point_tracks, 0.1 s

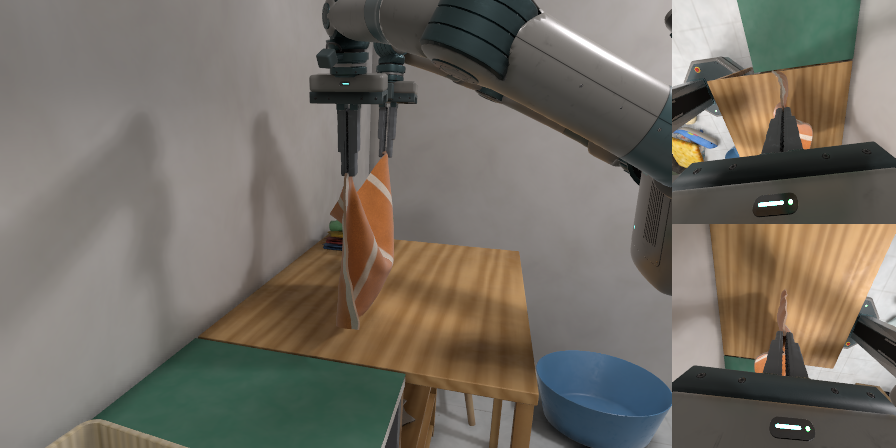R 120 -173 1223, -5 99 15, 96 9 -28, 6. L 24 -101 922, 2 94 34, -96 -8 27, 2. Base. Camera 1254, 1 -97 -24
0: (387.7, 100.8, 1.206)
1: (379.4, 151.3, 1.227)
2: (390.0, 151.8, 1.219)
10: (347.7, 100.5, 0.882)
11: (342.5, 167.4, 0.925)
12: (354.4, 168.0, 0.919)
base: (0.000, 0.000, 0.000)

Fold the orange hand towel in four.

0: (387.8, 100.8, 1.206)
1: (379.8, 151.3, 1.226)
2: (389.6, 151.8, 1.220)
10: (347.8, 100.4, 0.882)
11: (343.1, 167.4, 0.925)
12: (353.7, 167.9, 0.920)
base: (0.000, 0.000, 0.001)
